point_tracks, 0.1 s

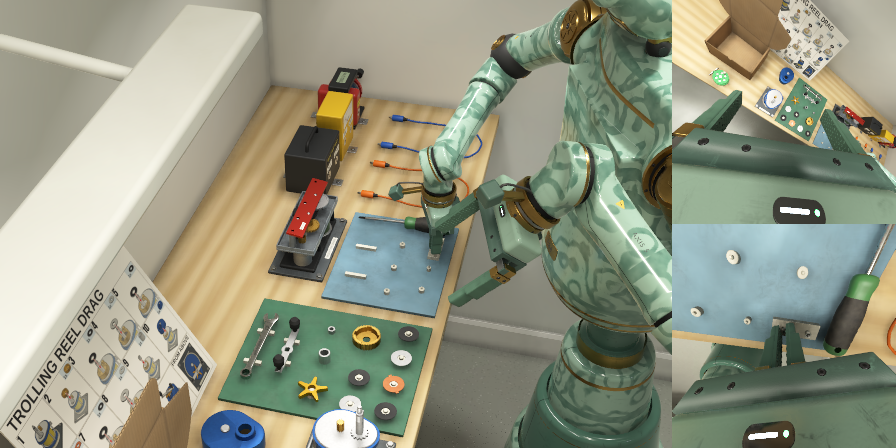R 205 45 2111, 1 78 63, -13 -62 77, 8. L 153 47 1338, -66 51 55, -8 -78 62, 110. Base. Camera 1396, -1 -78 -63
0: (437.2, 198.5, 2.036)
1: (435.6, 249.0, 2.100)
2: (432.9, 240.5, 2.122)
10: (521.9, 211.7, 1.272)
11: (444.5, 220.3, 1.378)
12: (459.7, 299.8, 1.297)
base: (0.000, 0.000, 0.000)

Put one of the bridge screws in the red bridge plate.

0: (436.9, 194.6, 2.030)
1: (434.9, 244.2, 2.097)
2: (432.9, 238.0, 2.113)
